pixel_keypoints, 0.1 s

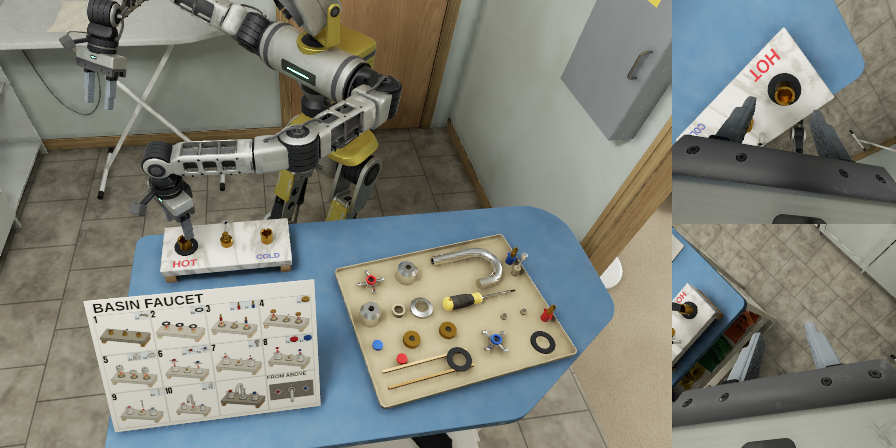R -591 -307 1195, -24 89 38, -90 -35 25, 52. L -374 3 1145, -4 65 76, -70 -56 44, 68. Base. Camera 1040, 5 -64 -76

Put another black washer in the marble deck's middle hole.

R267242500 L333426461335466465355498464 B500500500
